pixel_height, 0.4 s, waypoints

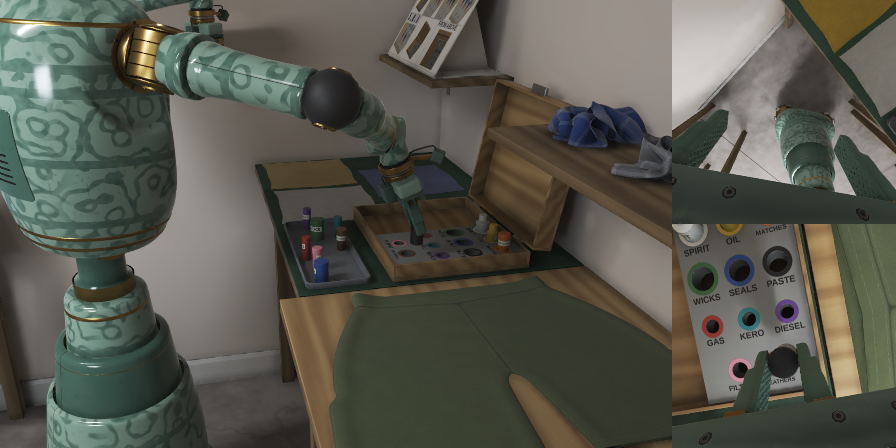R 162 525 1266, 33 94 8, 23 0 -97, 27. L -350 290 1806, 0 100 0, 72 0 -70, 110. Base. Camera 630, 0 38 92, 100 1 0

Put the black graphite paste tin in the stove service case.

R462223101500504499498 L206068339 B500500500
